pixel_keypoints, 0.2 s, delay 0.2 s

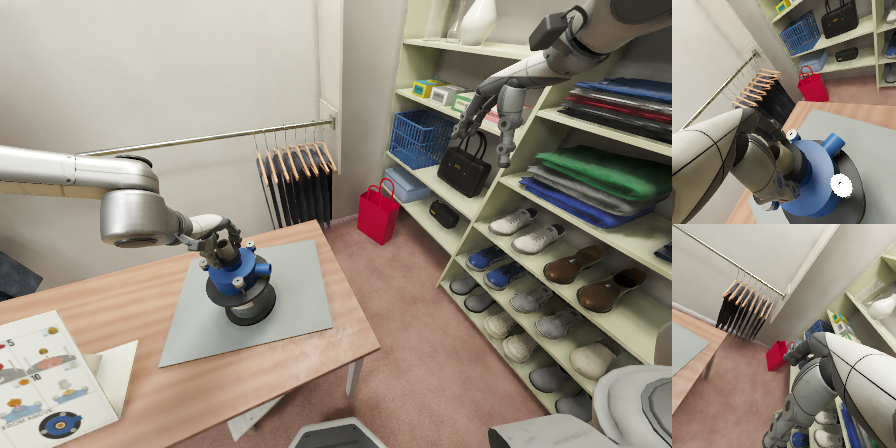R 261 -145 410, 0 74 68, -13 -67 73, 104, tips 9 -10 133, 25 112 135, 7 113 135, -11 113 131. L -278 75 568, 0 73 68, -21 67 -71, 54, tips 13 -16 135, 26 -86 136, 7 -86 136, -11 -47 60. Base. Camera 700, 0 -73 -68

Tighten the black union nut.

R676262499663404499622362499 L372490500390562495391526503t499505499i499495500m500495500r500500501
